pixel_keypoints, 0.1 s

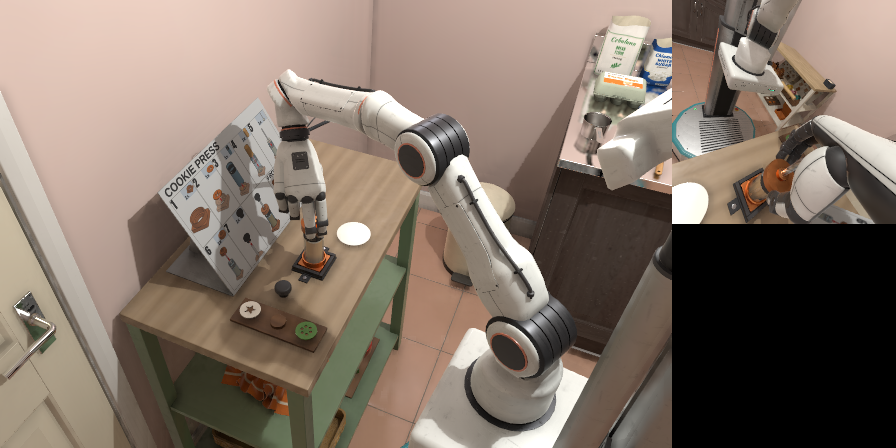R -53 -6 1349, 2 73 68, 15 67 -73, 50, tips 20 30 176, 34 101 178, 9 100 177, -15 61 80, -31 60 72. Base. Camera 1057, 0 -73 -68

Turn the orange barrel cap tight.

R475434501474479502477512499t501499500i500501500m500501500r500500500l501500500 B500500500
